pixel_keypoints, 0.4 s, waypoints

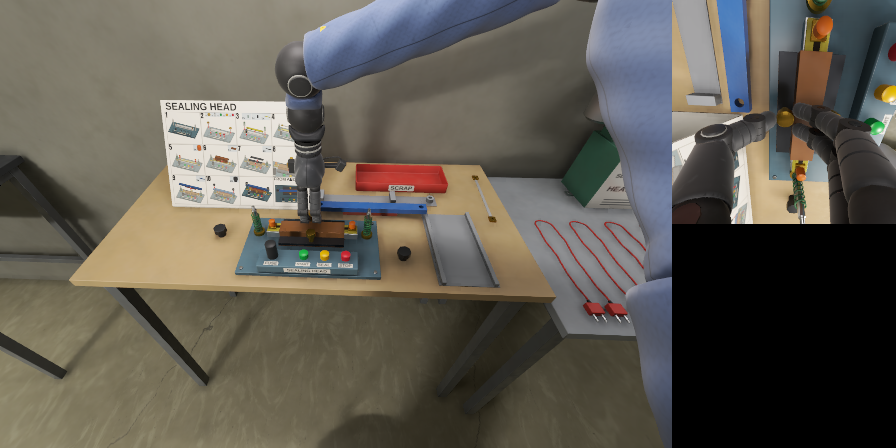R -62 -34 773, 0 72 69, -5 69 -72, 21, tips 0 -22 176, 15 21 177, -15 23 178. Base. Head -4 43. Camera 574, 0 -72 -69

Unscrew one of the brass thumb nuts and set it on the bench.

R474424499483475493471485506t500501500i500500500m500500500 B500500500
